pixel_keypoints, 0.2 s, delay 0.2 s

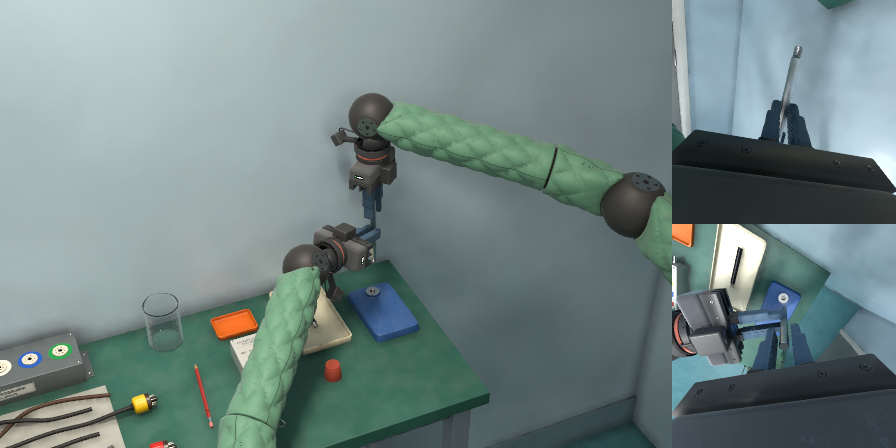R 73 -30 1986, 3 81 58, 47 -52 71, 20. L 70 17 2012, 60 -31 74, -79 -34 51, 11. Camera 1364, -2 -81 -58

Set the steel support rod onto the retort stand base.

R535407503 L498541499529509498538513501
